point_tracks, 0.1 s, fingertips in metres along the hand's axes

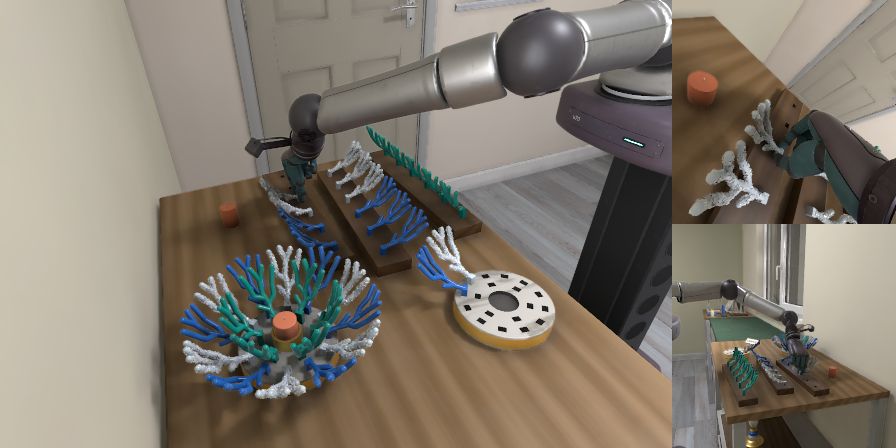R -79 -64 924, 11 81 58, -40 -50 77, 0, tips 15 38 124, 16 59 125, 6 44 71, -10 40 62, -21 39 56. Base. Camera 508, -6 -82 -57
0: (289.1, 142.3, 0.855)
1: (300.1, 195.4, 0.916)
2: (297.0, 191.2, 0.932)
3 thumb: (0.015, 0.038, 0.124)
4 index: (0.016, 0.059, 0.125)
5 middle: (0.006, 0.044, 0.071)
6 ring: (-0.010, 0.040, 0.062)
7 little: (-0.021, 0.039, 0.056)
base: (0.000, 0.000, 0.000)

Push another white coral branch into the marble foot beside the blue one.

0: (288.2, 133.8, 0.844)
1: (299.2, 188.1, 0.906)
2: (296.1, 184.0, 0.921)
3 thumb: (0.016, 0.051, 0.120)
4 index: (0.018, 0.045, 0.120)
5 middle: (0.006, 0.044, 0.068)
6 ring: (-0.010, 0.040, 0.060)
7 little: (-0.020, 0.039, 0.054)
